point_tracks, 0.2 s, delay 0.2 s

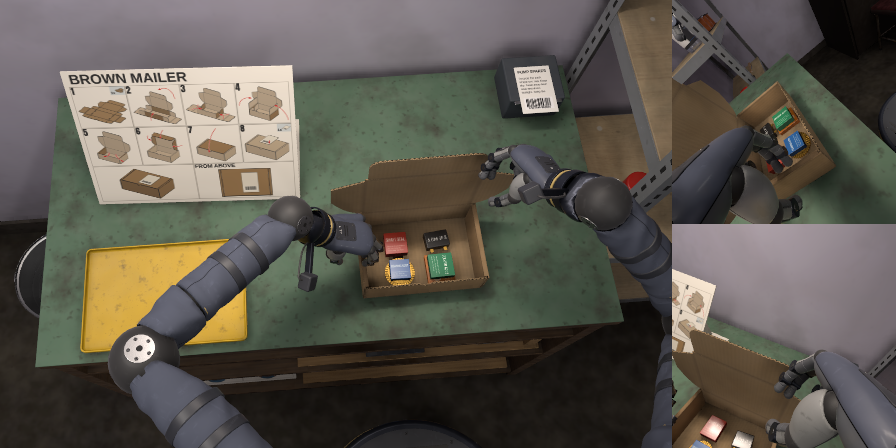R 259 -63 1080, -42 33 85, -11 -94 32, 32, tips 15 22 124, 24 68 126, 6 70 126, -10 40 66, -21 39 60. L 31 66 1225, -1 36 93, -100 9 -4, 35, tips 15 -22 124, 24 -72 125, 6 -72 125, -10 -40 66, -21 -39 60. Base. Camera 1266, 0 -36 -93
0: (540.6, 154.7, 0.978)
1: (494.0, 199.6, 1.071)
2: (488.3, 170.8, 1.088)
3: (0.015, 0.022, 0.124)
4: (0.024, 0.068, 0.126)
5: (0.006, 0.070, 0.126)
6: (-0.010, 0.040, 0.066)
7: (-0.021, 0.039, 0.060)
10: (353.5, 236.3, 1.113)
11: (336.9, 259.2, 1.223)
12: (365.7, 256.7, 1.226)
13: (0.015, -0.022, 0.124)
14: (0.024, -0.072, 0.125)
15: (0.006, -0.072, 0.125)
16: (-0.010, -0.040, 0.066)
17: (-0.021, -0.039, 0.060)
base: (0.000, 0.000, 0.000)

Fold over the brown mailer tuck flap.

0: (523.3, 126.3, 0.971)
1: (467.1, 170.1, 1.054)
2: (464.1, 145.4, 1.070)
3: (0.015, 0.026, 0.124)
4: (0.024, 0.067, 0.125)
5: (0.007, 0.066, 0.125)
6: (-0.010, 0.041, 0.066)
7: (-0.021, 0.040, 0.060)
10: (354.3, 236.3, 1.112)
11: (337.1, 259.3, 1.223)
12: (366.3, 256.7, 1.226)
13: (0.015, -0.022, 0.125)
15: (0.006, -0.072, 0.126)
16: (-0.010, -0.040, 0.065)
